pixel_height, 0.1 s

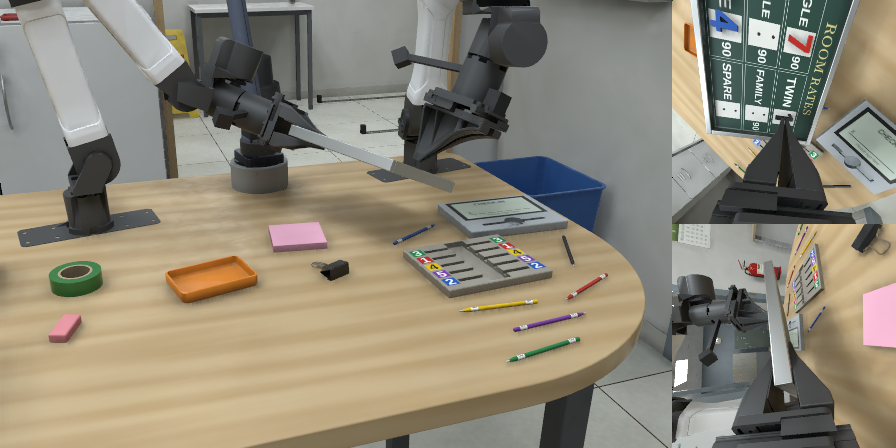R -24 267 957, 90 28 -32, -36 90 -23, 13. L 119 275 925, -37 91 -18, 67 40 62, 2. Camera 401, 0 38 92, 100 0 0

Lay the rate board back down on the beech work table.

R318140135500500500490 L417142140494509498529
